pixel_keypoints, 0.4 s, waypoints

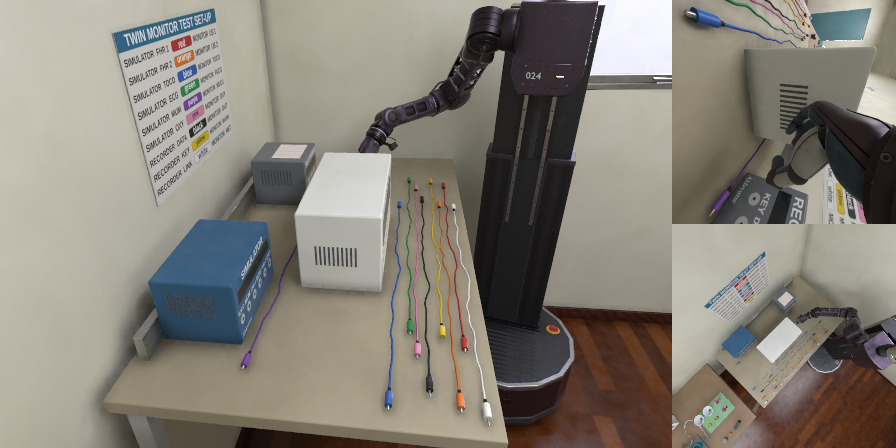R 54 -157 1412, -69 65 31, 7 49 -87, 21, tips 13 16 90, 14 63 91, 5 37 63, -8 34 55, -18 33 50. Base. Camera 666, -4 -87 -49

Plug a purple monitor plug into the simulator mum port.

R526393503503420526497429523t500499500i500501500m500500500r500500500l501500501 B500500501
